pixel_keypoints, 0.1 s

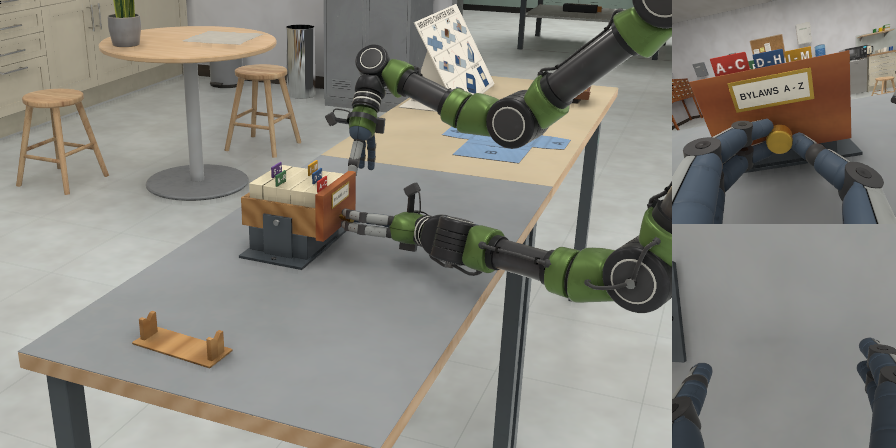R 49 -108 1920, -8 92 39, 25 -36 90, 126, tips 0 -79 143, 12 78 145, -12 77 145. L 32 -10 1676, -91 -15 38, 40 -8 91, 15, tips 0 14 144, 12 -19 146, -12 -17 146. Base. Camera 691, 0 -93 -37

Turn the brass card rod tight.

R526346500513441500529410500t500499500i500501500m500500500 L575506500517493496514489504t500494498i500507498m500503499 B500500500
